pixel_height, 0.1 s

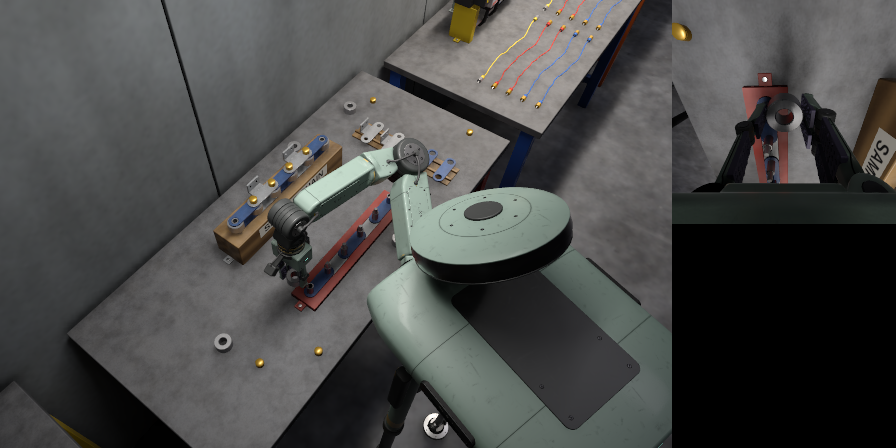R -107 1165 669, -1 100 1, -79 -1 62, 42. Base. Camera 1259, 0 81 58, 100 0 0

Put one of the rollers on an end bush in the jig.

R307277085499498498491 B500500500
